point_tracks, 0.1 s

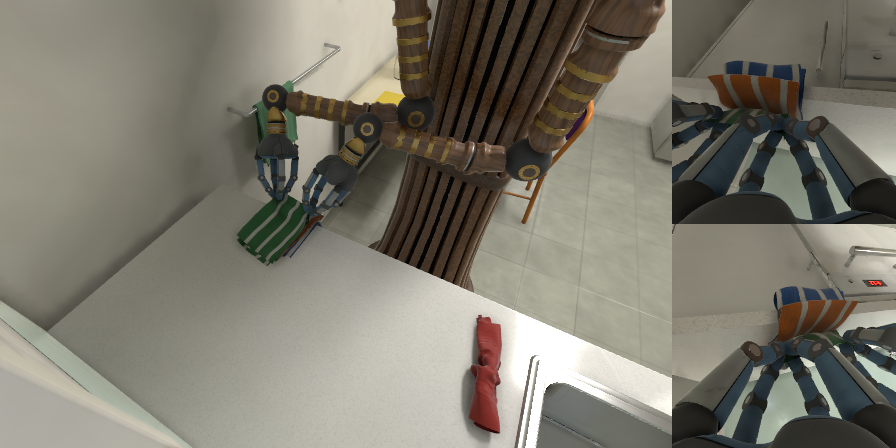R -182 -96 1061, -1 99 16, 36 15 -92, 5, tips 0 -8 179, 11 0 178, 0 17 179, -10 1 179. L -67 -45 1016, -55 76 36, 80 35 48, 4, tips 0 8 178, 12 1 179, 1 -15 179, -11 0 179. Camera 1701, 0 -67 -75
0: (276.1, 153.1, 1.043)
1: (276.0, 191.9, 1.073)
2: (277.7, 192.4, 1.050)
3: (0.000, -0.008, 0.179)
4: (0.011, 0.000, 0.178)
5: (0.000, 0.017, 0.179)
6: (-0.010, 0.001, 0.179)
10: (334.4, 175.7, 0.973)
11: (315.9, 209.5, 1.022)
12: (309.3, 206.5, 1.011)
13: (0.000, 0.008, 0.178)
14: (0.012, 0.001, 0.179)
15: (0.001, -0.015, 0.179)
16: (-0.011, 0.000, 0.179)

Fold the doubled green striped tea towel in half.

0: (277.6, 153.7, 1.054)
1: (277.4, 192.2, 1.081)
2: (278.8, 192.6, 1.063)
3: (0.000, 0.008, 0.169)
4: (-0.011, 0.000, 0.164)
5: (0.000, -0.007, 0.165)
6: (0.013, 0.000, 0.163)
10: (336.3, 176.4, 0.985)
11: (317.4, 209.7, 1.032)
12: (311.9, 207.2, 1.023)
13: (0.000, -0.006, 0.170)
14: (-0.010, 0.000, 0.164)
15: (0.000, 0.009, 0.165)
16: (0.012, 0.000, 0.164)
